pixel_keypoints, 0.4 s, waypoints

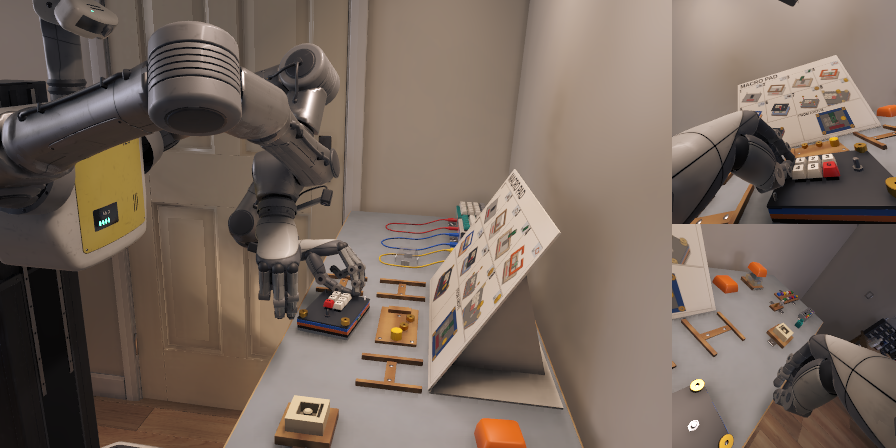R -82 137 891, -3 95 30, 6 30 -95, 1, tips 17 43 133, 25 61 135, 7 60 135, -11 44 71. L 26 133 1058, 51 85 -14, -85 52 9, 0, tips 19 -49 130, 26 -63 136, 7 -62 135, -11 -44 71. Base. Camera 481, 2 -95 -30

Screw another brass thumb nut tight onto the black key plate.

R449519500444619498456626501t500495502i501501500m500502501r500500500 L483532504499623507527599503t492547506i500497500m499500500r500500500 B500500500
